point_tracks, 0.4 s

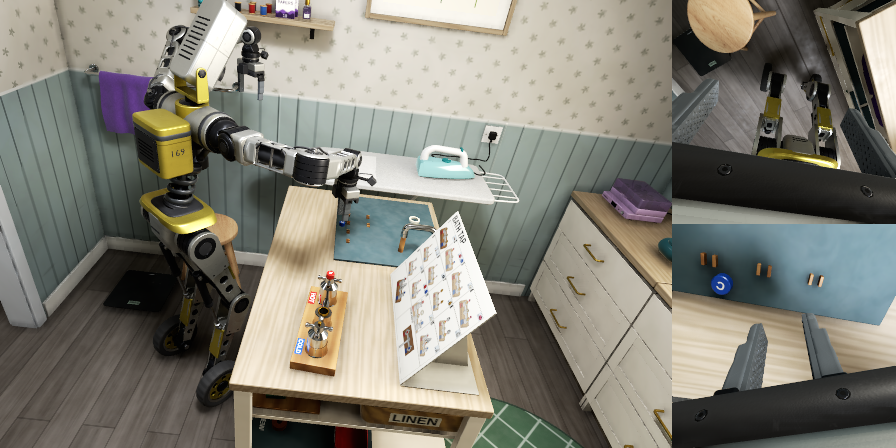R 24 -33 1473, -11 84 53, 36 53 -77, 33. L -335 -515 1671, -11 84 53, 73 43 -53, 110. Base. Camera 852, 11 -84 -53
0: (346.3, 182.5, 1.410)
1: (339.1, 209.6, 1.493)
2: (344.8, 217.4, 1.453)
10: (249.7, 59.9, 1.607)
11: (260.1, 96.3, 1.637)
12: (239.6, 87.4, 1.706)
base: (0.000, 0.000, 0.000)

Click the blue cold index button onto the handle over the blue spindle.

0: (347.1, 180.8, 1.463)
1: (339.3, 207.0, 1.546)
2: (346.7, 214.2, 1.509)
10: (249.8, 60.0, 1.608)
11: (260.1, 96.4, 1.637)
12: (239.7, 87.5, 1.706)
